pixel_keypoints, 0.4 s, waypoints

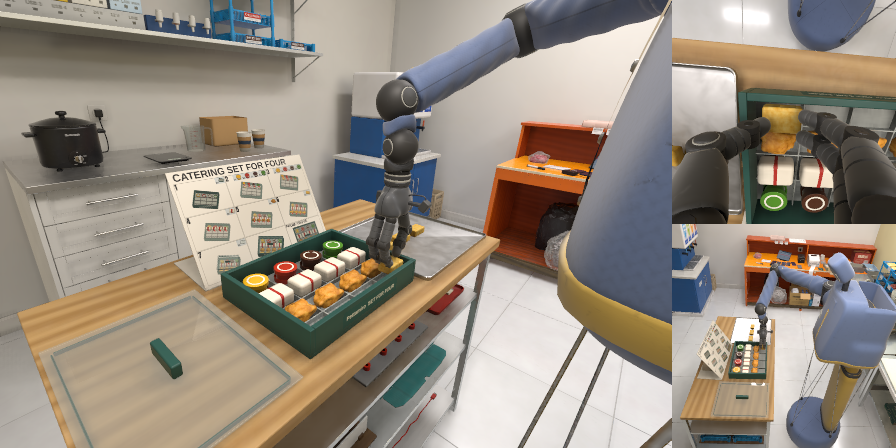R 135 74 845, -3 93 37, -66 26 -71, 35, tips 0 -29 176, 15 28 178, -15 28 178. Base. Camera 471, 3 -93 -37

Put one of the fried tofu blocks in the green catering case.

R556495517556557510547565523t500502499i500499499m500498499 B500500500
